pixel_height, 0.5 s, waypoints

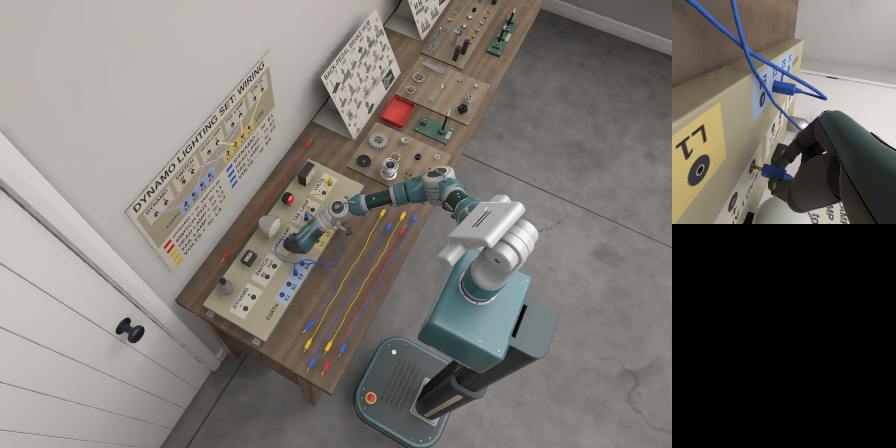R -131 1446 676, -81 56 19, -25 -3 -97, 1, tips 16 35 124, 16 58 125, 7 44 65, -10 43 57, -21 41 52. Base. Camera 1482, 2 89 46, 100 -2 0

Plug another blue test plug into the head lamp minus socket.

R288242035500500500499t501507498i501494498m500500500r500500500l500500500 B500500500
